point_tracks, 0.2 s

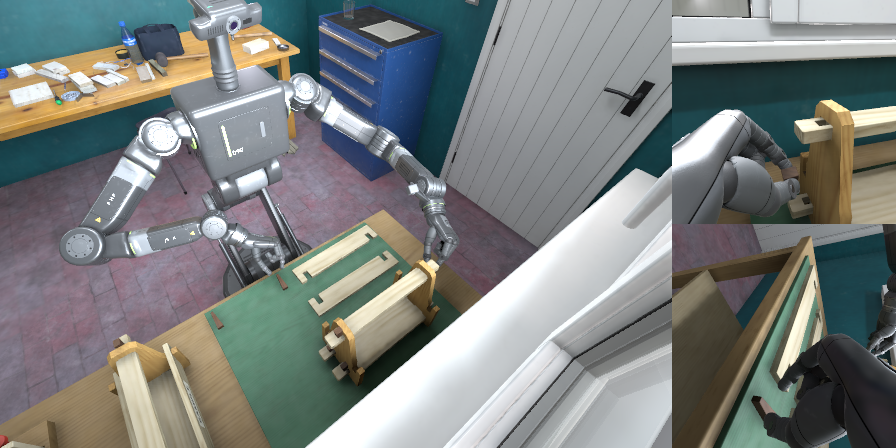R -186 134 982, 33 91 26, 84 -41 36, 14, tips 15 26 125, 15 68 126, 6 43 74, -10 40 66, -22 39 59. L 256 108 873, -35 93 11, -60 -31 73, 0, tips 15 -38 124, 16 -60 125, 7 -46 63, -10 -43 56, -22 -42 51. Base. Camera 880, 1 -66 -75
0: (258.5, 231.4, 0.951)
1: (268.8, 269.5, 0.976)
2: (279.0, 264.4, 0.989)
3: (0.015, 0.026, 0.125)
4: (0.015, 0.068, 0.126)
5: (0.006, 0.043, 0.074)
6: (-0.010, 0.040, 0.066)
7: (-0.022, 0.039, 0.059)
10: (446.8, 221.6, 0.860)
11: (426.6, 261.3, 0.880)
12: (432.6, 264.3, 0.866)
13: (0.015, -0.038, 0.124)
14: (0.016, -0.060, 0.125)
15: (0.007, -0.046, 0.063)
16: (-0.010, -0.043, 0.056)
17: (-0.022, -0.042, 0.051)
base: (0.000, 0.000, 0.000)

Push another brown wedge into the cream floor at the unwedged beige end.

0: (258.5, 231.5, 0.952)
1: (268.7, 269.6, 0.976)
2: (279.0, 264.4, 0.989)
6: (-0.010, 0.041, 0.066)
7: (-0.021, 0.039, 0.059)
10: (441.3, 236.2, 0.868)
11: (425.5, 277.3, 0.884)
12: (431.4, 279.9, 0.867)
13: (0.016, -0.047, 0.121)
14: (0.017, -0.050, 0.122)
15: (0.007, -0.045, 0.063)
16: (-0.011, -0.042, 0.057)
